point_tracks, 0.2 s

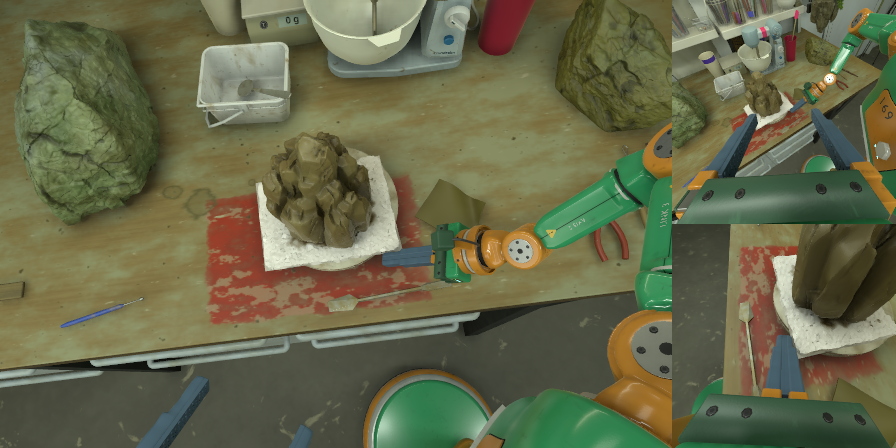R 90 59 750, -69 13 71, 12 -95 30, 0. L -69 150 351, 37 -54 75, 92 34 -21, 80. Camera 1671, -9 -32 -94
0: (453.9, 252.1, 0.666)
1: (389.3, 264.5, 0.747)
2: (390.4, 252.7, 0.753)
10: (135.5, 599.9, 0.261)
11: (303.4, 447.2, 0.341)
12: (189.7, 391.0, 0.361)

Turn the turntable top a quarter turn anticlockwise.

0: (464.4, 239.0, 0.671)
1: (399.4, 252.5, 0.754)
2: (400.4, 240.9, 0.760)
10: (135.2, 599.3, 0.261)
11: (303.0, 446.8, 0.341)
12: (189.3, 390.8, 0.361)
